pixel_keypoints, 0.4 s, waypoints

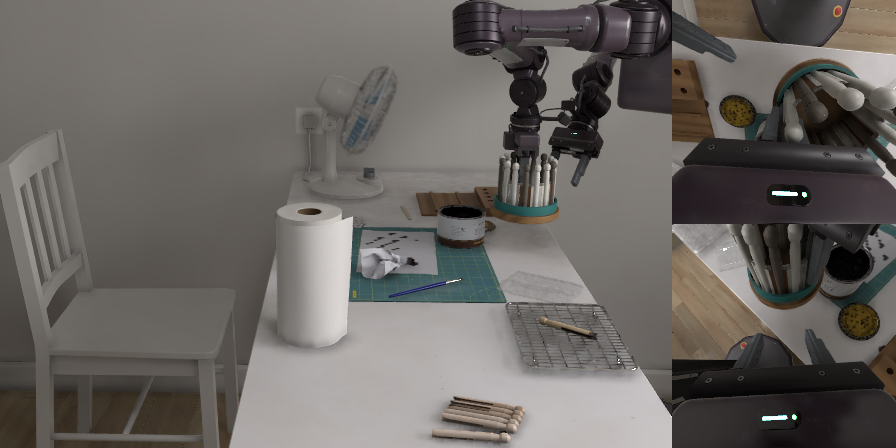R 521 -106 2111, -41 88 -24, -75 -18 64, 60. L 419 -95 2064, -1 95 31, -2 31 -95, 12. Base. Camera 687, 0 -95 -31

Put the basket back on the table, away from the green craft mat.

R741364500 L688339495685419498683416492 B500500500
